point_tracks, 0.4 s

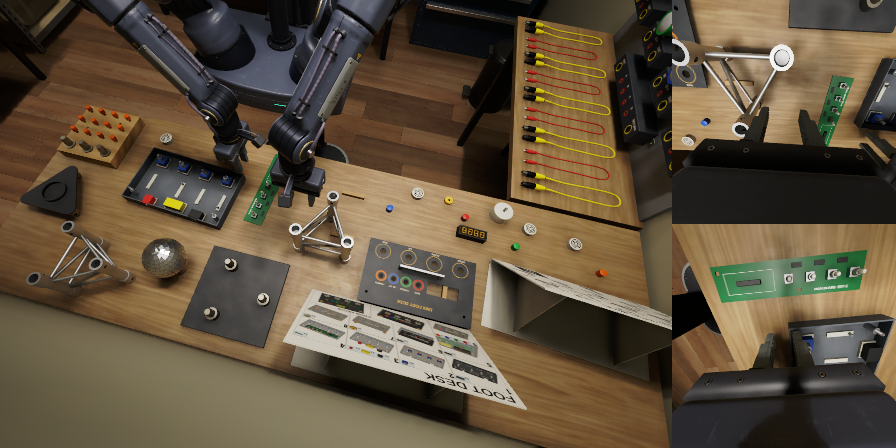R -271 -176 916, -4 40 92, -32 87 -39, 25. L -85 -63 784, -3 41 91, -96 -28 9, 43. Base. Camera 858, 3 -40 -92
0: (229.4, 134.5, 0.806)
1: (243.9, 155.7, 0.924)
2: (237.2, 168.0, 0.907)
10: (296.4, 170.2, 0.674)
11: (288.1, 193.9, 0.787)
12: (312.4, 200.8, 0.781)
base: (0.000, 0.000, 0.000)

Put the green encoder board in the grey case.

0: (252.0, 144.3, 0.788)
1: (263.9, 164.7, 0.907)
2: (257.4, 177.4, 0.890)
10: (350.1, 172.3, 0.669)
11: (334.3, 195.8, 0.782)
12: (359.0, 202.7, 0.776)
